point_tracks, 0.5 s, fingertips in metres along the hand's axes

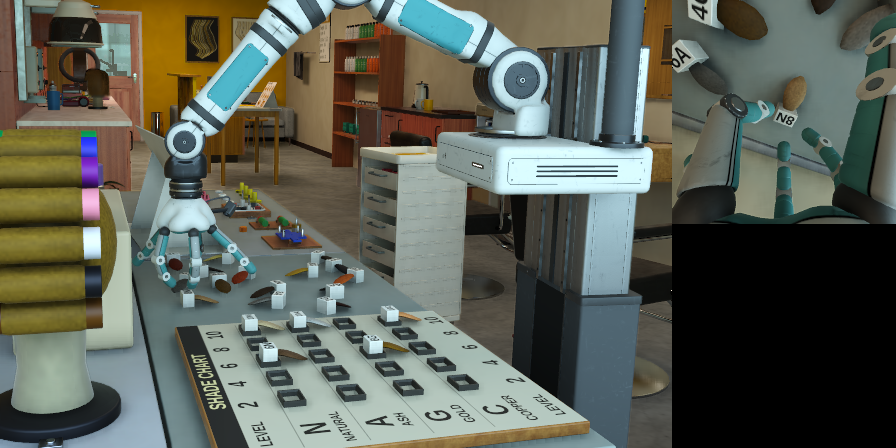R -274 97 1528, -2 98 18, -18 17 -97, 48, tips 0 -32 147, 112 -37 129, 19 26 147, -19 26 146, -113 -37 129. Base. Camera 433, 2 -98 -18
0: (185.3, 211.6, 1.506)
1: (192.4, 271.7, 1.560)
2: (179.2, 280.3, 1.495)
3 thumb: (0.000, -0.032, 0.147)
4 index: (0.112, -0.037, 0.129)
5 middle: (0.019, 0.026, 0.147)
6 ring: (-0.019, 0.026, 0.146)
7 little: (-0.113, -0.037, 0.129)
base: (0.000, 0.000, 0.000)

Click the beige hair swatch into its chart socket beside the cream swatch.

0: (185.6, 217.0, 1.507)
1: (192.4, 277.0, 1.560)
2: (179.6, 285.6, 1.496)
3 thumb: (0.000, -0.030, 0.147)
4 index: (0.113, -0.036, 0.129)
5 middle: (0.018, 0.026, 0.146)
6 ring: (-0.018, 0.025, 0.146)
7 little: (-0.112, -0.036, 0.130)
